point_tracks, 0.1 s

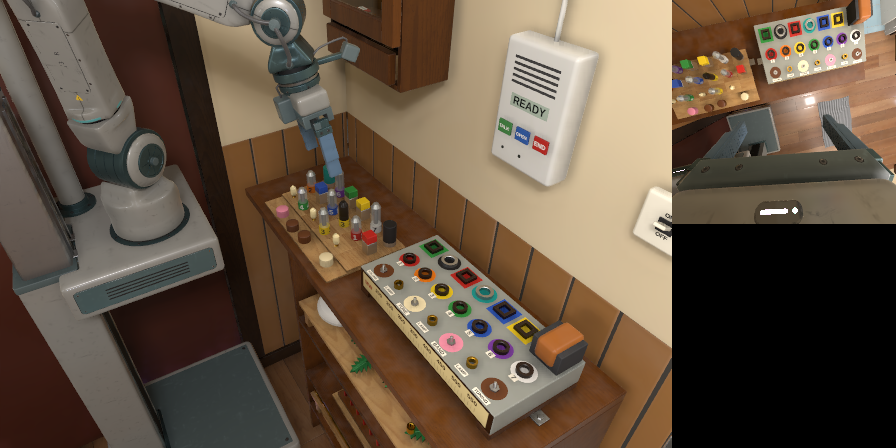R -24 -115 830, 25 79 56, 34 47 -81, 110. Base. Camera 776, -5 -79 -61
0: (299.5, 84.6, 0.762)
1: (308.7, 140.0, 0.883)
2: (334.2, 168.4, 0.777)
base: (0.000, 0.000, 0.000)

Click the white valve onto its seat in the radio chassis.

0: (312.9, 77.6, 0.822)
1: (325.2, 128.8, 0.943)
2: (346.0, 155.1, 0.836)
